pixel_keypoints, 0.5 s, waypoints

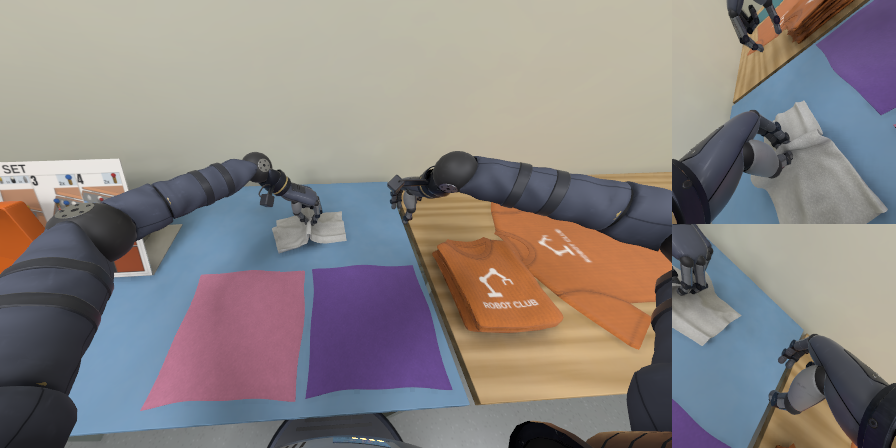R 179 -33 615, -1 68 73, -19 -72 67, 44, tips 15 17 124, 24 77 125, 6 77 125, -10 40 66, -22 39 59. L -86 -9 692, 1 69 72, -98 16 -13, 0, tips 16 -43 122, 23 -57 124, 6 -56 124, -10 -43 56, -22 -42 51. Base. Head -3 46. Camera 532, 0 -70 -72

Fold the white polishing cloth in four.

R575426501569495496558468505t500501500i500500500m500501500r500500500l500500500 L460413408463468420470467421t500492497i499505498m500504498r500500501l500500500 B500500500
